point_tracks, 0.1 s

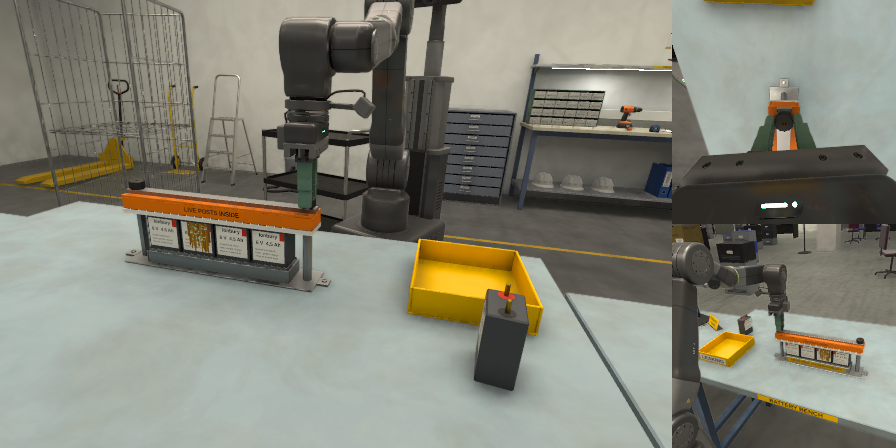R -46 -43 620, -3 94 33, -15 32 -93, 27. Base. Camera 321, 3 -94 -33
0: (307.1, 120.4, 0.580)
1: (309.6, 192.8, 0.642)
2: (303.3, 200.2, 0.598)
base: (0.000, 0.000, 0.000)

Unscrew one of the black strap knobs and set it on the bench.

0: (306.9, 120.4, 0.580)
1: (304.9, 194.7, 0.629)
2: (308.1, 198.0, 0.611)
